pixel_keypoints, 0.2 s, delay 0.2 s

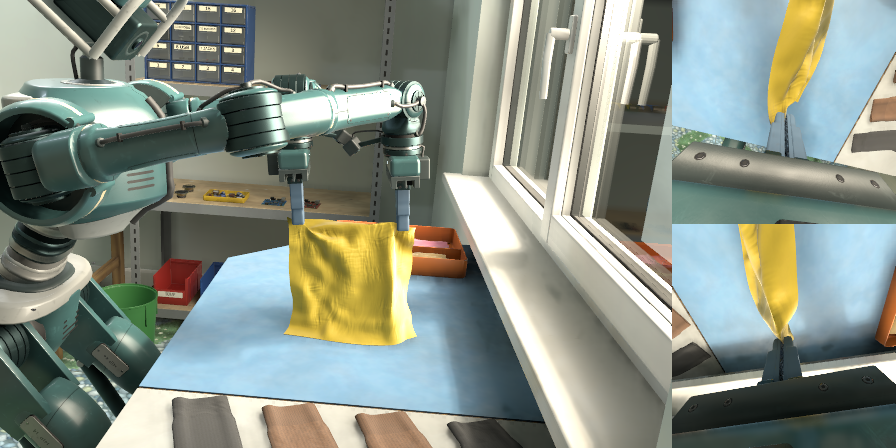R 114 -2 1127, 4 96 28, 0 -28 96, 2. L -65 -12 1130, 4 96 27, 0 27 -96, 2. Base. Camera 1242, 6 -96 -28

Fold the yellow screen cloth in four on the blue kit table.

R552347520553450522552447517 L449338523449441525450438520 B500500500
